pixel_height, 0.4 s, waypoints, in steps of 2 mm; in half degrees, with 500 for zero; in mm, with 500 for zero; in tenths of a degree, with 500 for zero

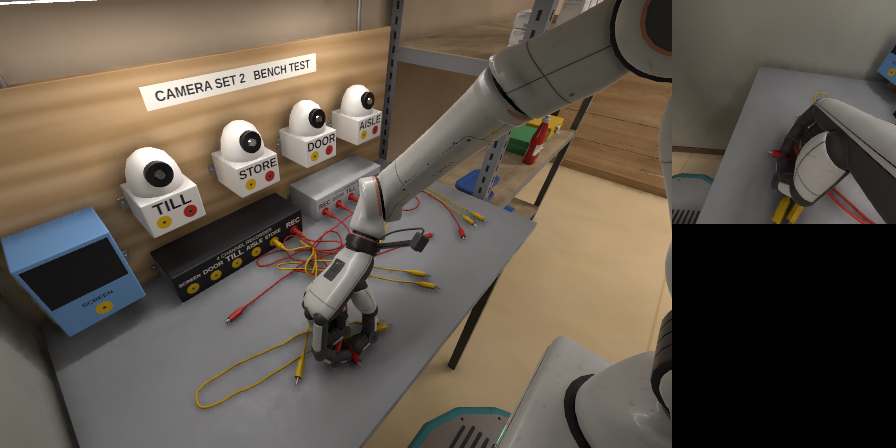R 29 547 297, 22 90 -38, -87 0 -49, 0, tips 25 52 153, 27 78 156, 9 62 93, -14 58 82, -30 58 75. Base. Camera 1344, 0 63 78, 100 0 0

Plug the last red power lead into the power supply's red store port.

R352353403500501500501t503523488i504478486m500501497r500501498l500501498
